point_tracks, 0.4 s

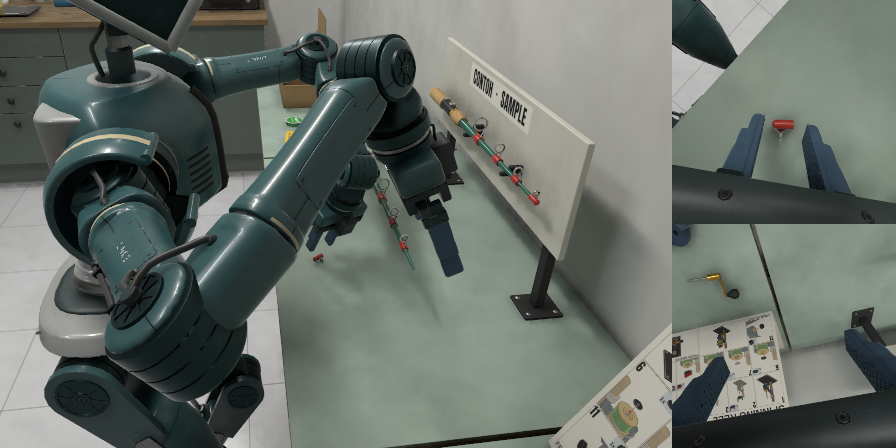R 115 12 655, 37 77 53, -14 -51 85, 110. L -31 36 1165, -33 62 71, 78 -23 58, 37. Base. Camera 1505, 2 -85 -52
0: (402.7, 146.0, 0.592)
1: (451.9, 265.6, 0.600)
2: (419.3, 205.6, 0.710)
10: (339.6, 202.7, 1.080)
11: (330.8, 237.1, 1.182)
12: (308.5, 244.2, 1.149)
base: (0.000, 0.000, 0.000)

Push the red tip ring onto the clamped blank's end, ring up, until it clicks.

0: (402.5, 145.8, 0.592)
1: (451.7, 265.4, 0.600)
2: (419.2, 205.4, 0.710)
10: (334.5, 195.2, 1.088)
11: (333.5, 238.3, 1.177)
12: (306.9, 237.8, 1.159)
